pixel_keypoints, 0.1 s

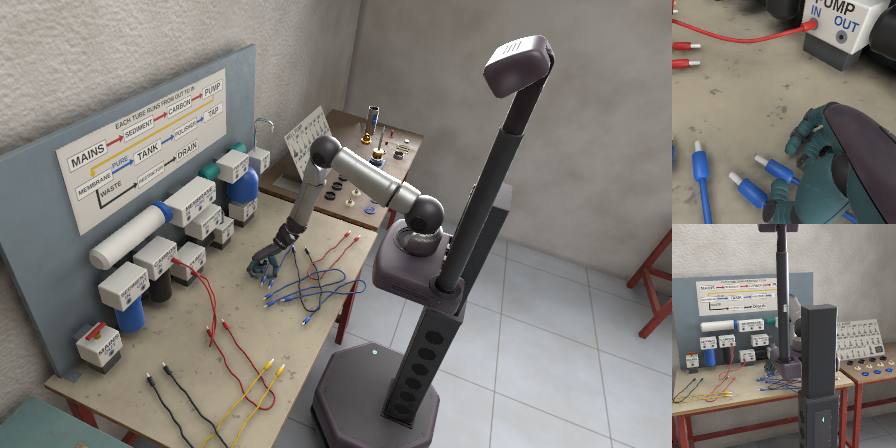R -265 200 1561, -7 99 14, -98 -4 -18, 16, tips 17 25 106, 17 68 108, 6 44 74, -10 41 66, -21 39 60. Base. Camera 1161, 14 -78 -62

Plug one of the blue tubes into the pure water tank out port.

R428537505432585506419584504t500501500i500500499m500500500r500500500l500500500 B500500500
